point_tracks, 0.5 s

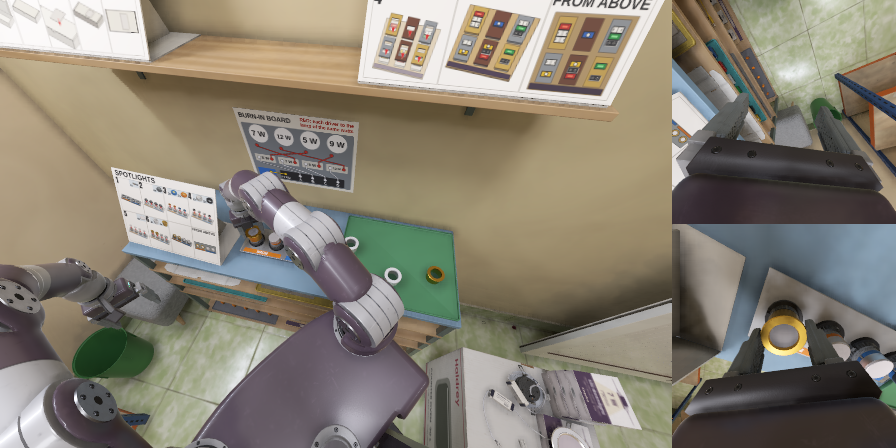R -318 29 908, 0 61 80, 93 -30 22, 57. L -569 247 674, 0 61 80, -74 54 -41, 94. Base. Head -42 53. Camera 816, 0 -60 -80
0: (242.5, 210.4, 0.813)
1: (242.0, 233.7, 0.900)
2: (262.3, 227.6, 0.917)
10: (102.6, 294.1, 0.578)
11: (113.1, 323.7, 0.651)
12: (156.5, 296.3, 0.697)
base: (0.000, 0.000, 0.000)
head: (-0.738, 0.921)

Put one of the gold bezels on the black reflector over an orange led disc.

0: (242.8, 210.9, 0.815)
1: (244.2, 228.9, 0.917)
2: (260.7, 233.2, 0.905)
10: (102.7, 294.0, 0.578)
11: (113.1, 323.6, 0.651)
12: (156.5, 296.2, 0.697)
head: (-0.735, 0.920)
